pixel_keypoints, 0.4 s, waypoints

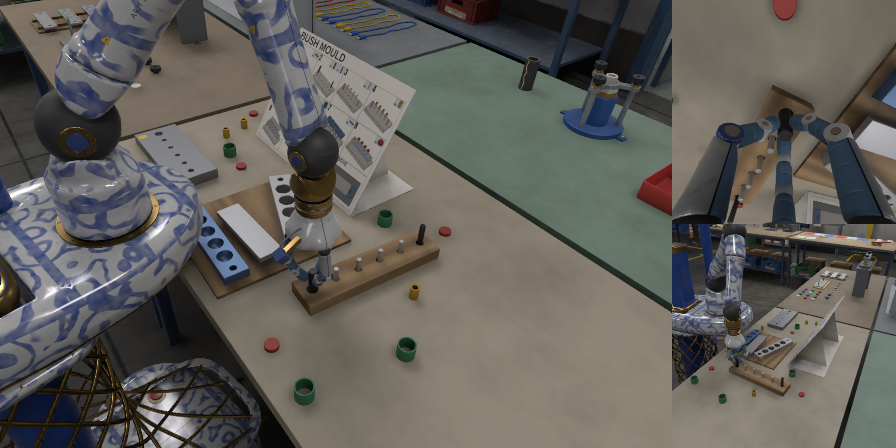R -39 88 887, -3 76 65, -48 -58 66, 14, tips 0 -14 146, 14 8 147, -14 8 147. Base. Camera 707, 3 -76 -64

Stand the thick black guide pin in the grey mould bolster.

R477487491479571497475561487t500517491i479488486m521488486 B500500500
